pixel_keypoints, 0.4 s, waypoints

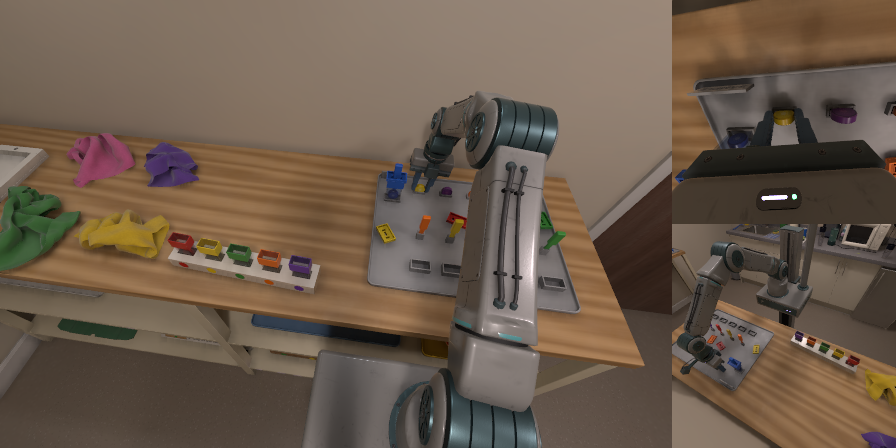R 256 -113 953, -10 60 80, 98 19 -2, 30. Base. Camera 1573, 0 -61 -79

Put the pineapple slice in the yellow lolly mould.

R597397500577440500590445501 B500500500
